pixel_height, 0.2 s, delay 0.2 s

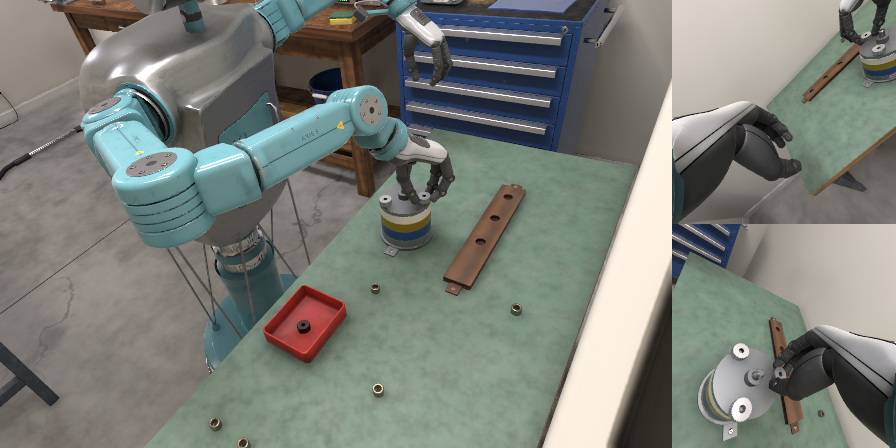R 81 502 631, 0 100 -1, 96 0 28, 14, tips 15 33 124, 24 61 126, 6 63 125. L 132 436 955, 0 100 0, -80 0 61, 30, tips 15 -24 125, 23 -70 126, 6 -69 125. Base. Camera 606, -9 65 75, 99 14 0

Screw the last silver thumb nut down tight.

R423194104501599501486t501513496i499493497m500494498 L424076170500500500501t500500500i500500500m500500500 B500500500
